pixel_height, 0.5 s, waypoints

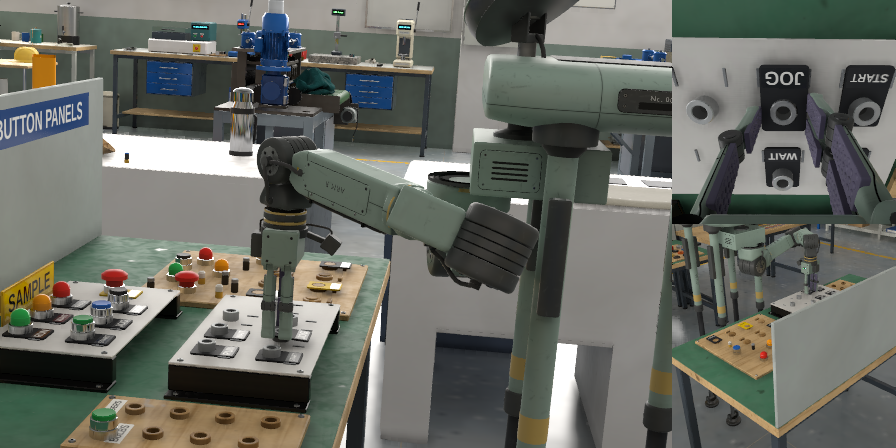R -58 466 1508, 0 100 0, -12 0 -99, 43. Base. Camera 532, 1 20 98, 100 -6 0

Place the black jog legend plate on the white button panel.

R279323061500501500491 B500500500
